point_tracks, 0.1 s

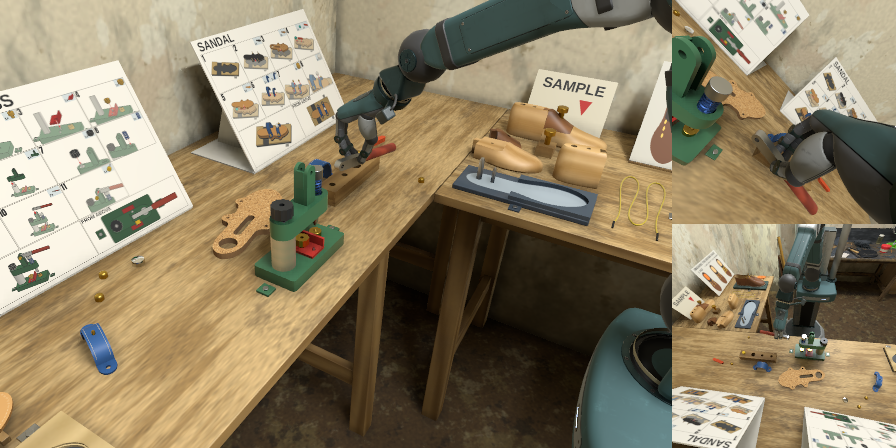R 39 -125 951, 3 77 64, -78 -39 50, 7, tips 16 37 123, 23 60 125, 7 58 124. Base. Camera 554, 3 -83 -55
0: (355.8, 93.5, 0.874)
1: (362.1, 156.8, 0.944)
2: (350.3, 152.0, 0.957)
3: (0.016, 0.037, 0.123)
4: (0.023, 0.060, 0.125)
5: (0.007, 0.058, 0.124)
base: (0.000, 0.000, 0.000)

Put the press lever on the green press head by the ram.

0: (342.8, 71.9, 0.820)
1: (348.0, 140.2, 0.892)
2: (338.5, 136.9, 0.901)
3: (0.017, 0.056, 0.115)
4: (0.022, 0.051, 0.122)
5: (0.006, 0.048, 0.119)
